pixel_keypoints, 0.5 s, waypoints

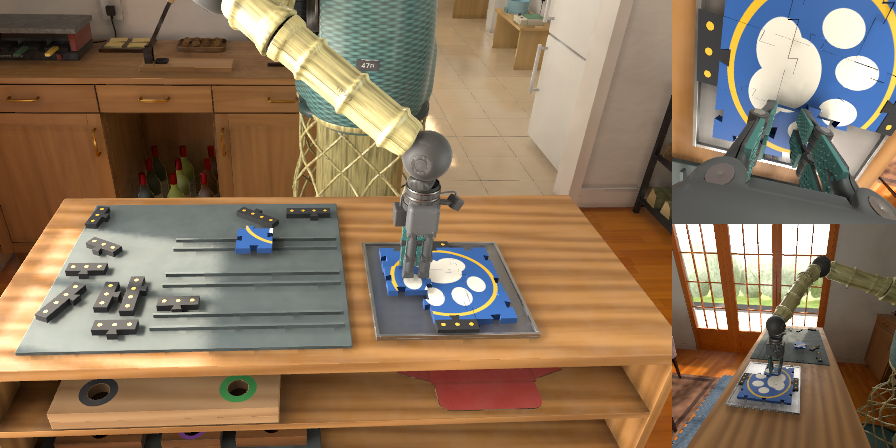R 152 76 1156, -2 84 54, 5 54 -84, 28. Base. Camera 725, 2 -84 -53

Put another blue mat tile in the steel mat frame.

R582489509 B500500500
